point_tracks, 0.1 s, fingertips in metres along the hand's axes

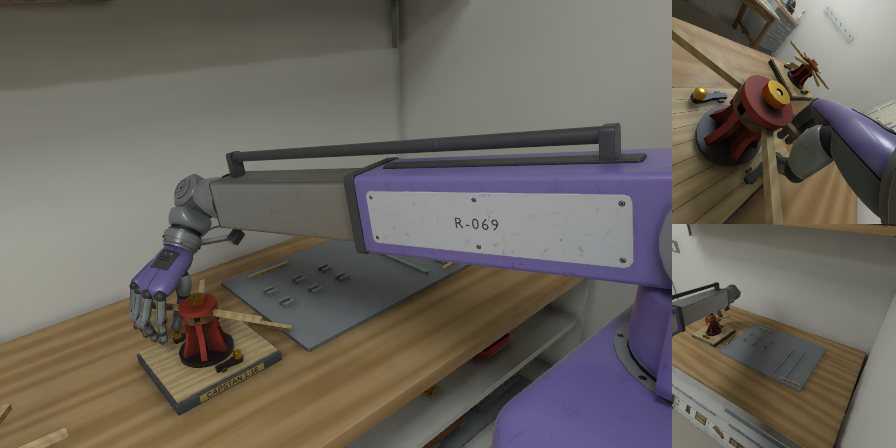R -278 175 800, -6 96 29, -35 25 -90, 23, tips 15 30 121, 21 68 123, 4 68 123, -12 68 120, -28 71 108. Base. Camera 498, -7 -93 -37
0: (164.6, 261.1, 0.766)
1: (176.1, 322.8, 0.819)
2: (158.9, 334.5, 0.780)
3 thumb: (0.015, 0.030, 0.121)
4 index: (0.021, 0.068, 0.123)
5 middle: (0.004, 0.068, 0.123)
6 ring: (-0.012, 0.068, 0.120)
7 little: (-0.028, 0.071, 0.108)
base: (0.000, 0.000, 0.000)

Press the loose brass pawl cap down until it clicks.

0: (165.5, 265.4, 0.768)
1: (177.5, 326.4, 0.823)
2: (158.9, 339.1, 0.780)
3 thumb: (0.015, 0.027, 0.122)
7 little: (-0.028, 0.071, 0.107)
